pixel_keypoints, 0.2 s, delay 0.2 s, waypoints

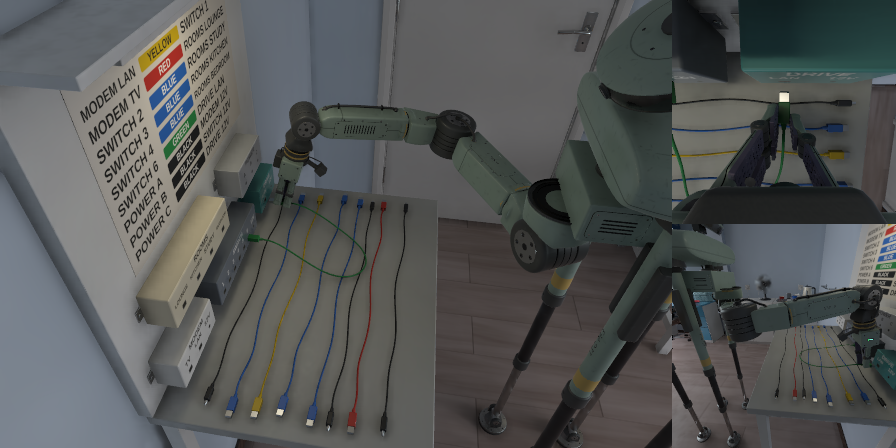R -138 -71 1294, -27 69 68, 17 -66 73, 14. Base. Camera 894, 0 -75 -67

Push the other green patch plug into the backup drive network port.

R456407500445462504447455496 B500500500
